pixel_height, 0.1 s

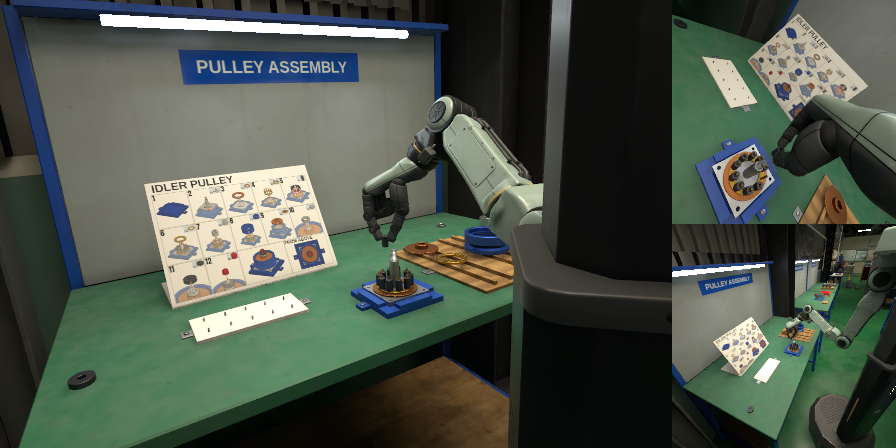R 87 223 810, -5 100 3, -85 -5 52, 1, tips 19 42 148, 22 70 150, 8 54 76, -13 51 67. Base. Camera 352, -2 23 97, 100 7 0

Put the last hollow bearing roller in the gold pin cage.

R396243102499498499499t502509497i501491497m500499500r500500500 B500500500
